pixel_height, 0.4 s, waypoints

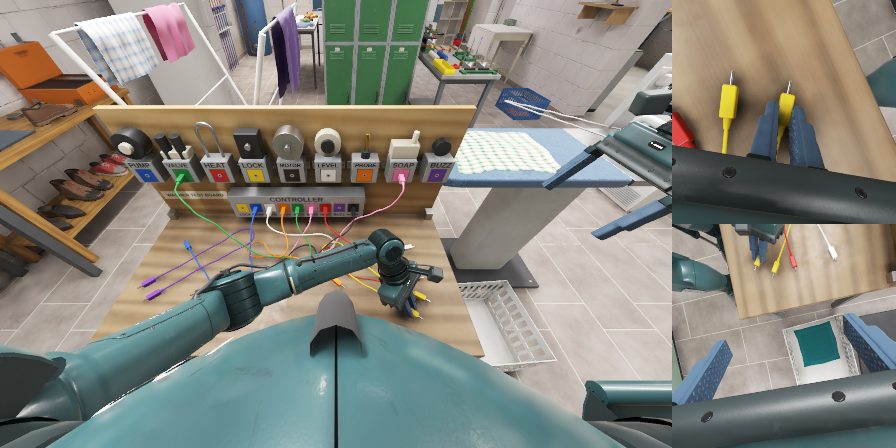R 403 262 272, -43 90 -3, -1 2 100, 110. L 185 561 209, 40 87 -30, -61 0 -80, 12. Base. Head 0 49. Camera 577, 0 75 66, 100 0 0

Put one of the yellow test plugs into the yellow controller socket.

R575204315 L410301057500494500488 B500500500
